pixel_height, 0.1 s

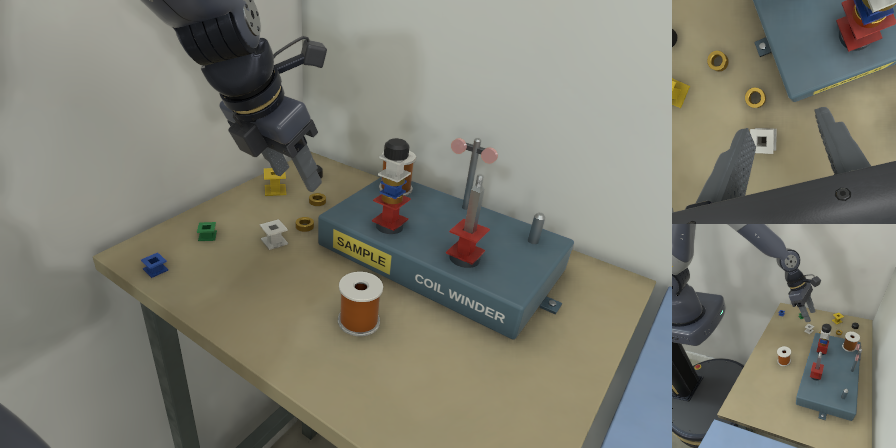R -47 320 617, 31 90 31, 72 -1 -69, 53. Camera 451, 1 54 84, 100 -2 0

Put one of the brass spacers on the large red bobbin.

R292182096501501500500
